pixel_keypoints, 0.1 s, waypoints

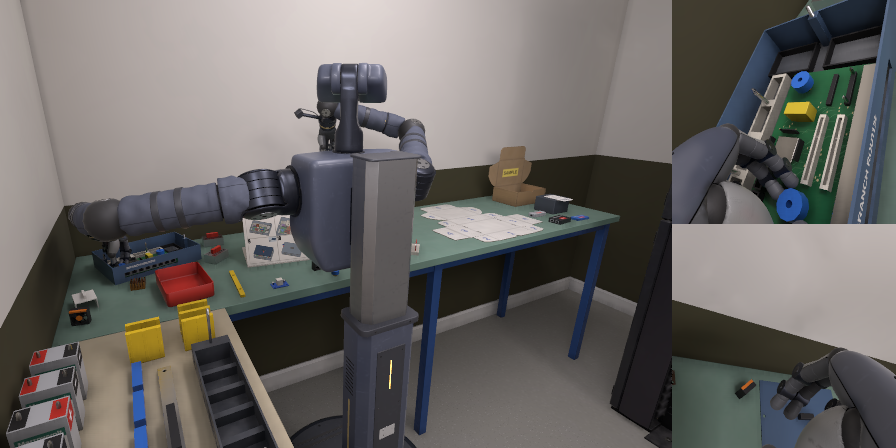R -47 -254 1498, -1 95 30, 1 -30 95, 29, tips 15 25 124, 24 69 125, 7 69 125, -10 40 66, -21 39 60. L -689 129 1236, 0 95 30, 0 30 -95, 27, tips 16 -25 124, 23 -67 125, 6 -65 125, -9 -39 58, -22 -40 53. Base. Camera 547, 1 -95 -31

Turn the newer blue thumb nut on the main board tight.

R487354499487402504487400496t500500500i500499500r500500500l500500500 L279505500284563498285554501t499499500i500499500m501497500r500500504l500500502 B500500500
